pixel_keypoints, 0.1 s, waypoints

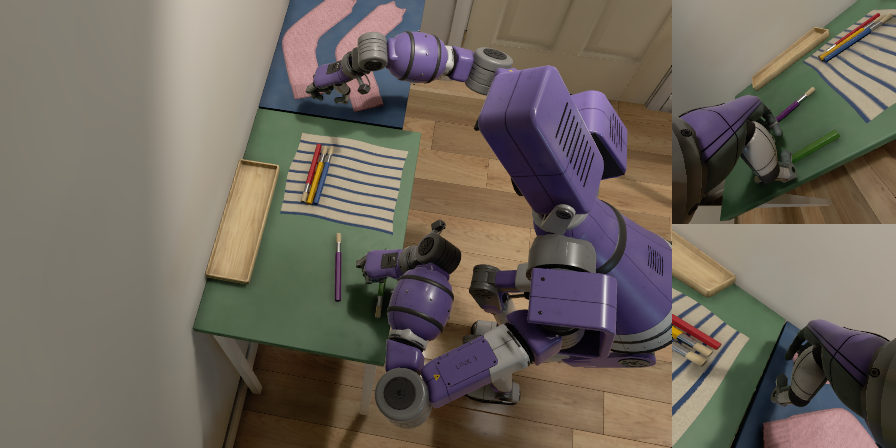R -18 -318 1647, 2 43 90, -98 -19 11, 16, tips 17 25 106, 17 68 108, 7 44 74, -10 41 66. L 102 115 1452, 0 43 90, 99 15 -7, 15, tips 17 -26 107, 17 -68 108, 7 -44 74, -10 -40 66. Base. Camera 1402, -2 -43 -90

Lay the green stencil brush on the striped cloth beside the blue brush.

R491271500500317500484313500t500500500i500499500m500500500r500500500 L548555510554586509537583509t500500500i500501500m500500499r500500500 B500500500
